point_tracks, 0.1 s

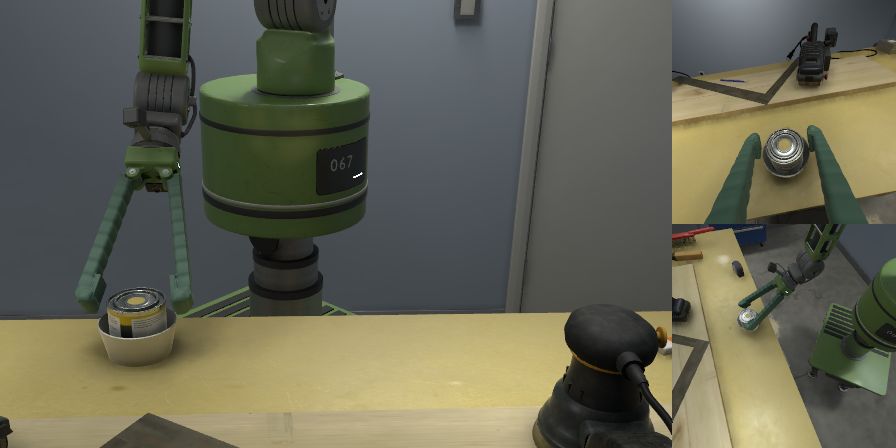R -255 93 1005, 0 87 -49, -100 -1 -2, 94. Camera 525, 2 -94 -35
0: (145.4, 214.7, 1.064)
1: (179.2, 296.7, 1.006)
2: (89.4, 296.0, 1.004)

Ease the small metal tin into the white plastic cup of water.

0: (145.9, 203.4, 1.065)
1: (195.4, 284.9, 1.007)
2: (74.1, 283.9, 1.004)
